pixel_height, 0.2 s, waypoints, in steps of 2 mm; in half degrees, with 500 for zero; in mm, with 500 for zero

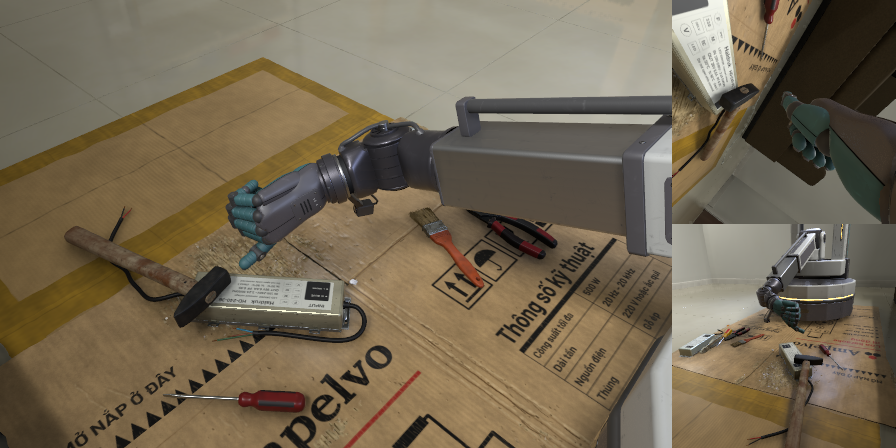R -146 474 533, -90 20 38, -36 13 -93, 0, tips 54 100 78, 21 32 66, 5 31 67, -11 31 67, -27 35 66. Camera 655, 0 68 73, 100 0 0

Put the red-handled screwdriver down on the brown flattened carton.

Rt516479515i499502529m500503515r500500506l500500501
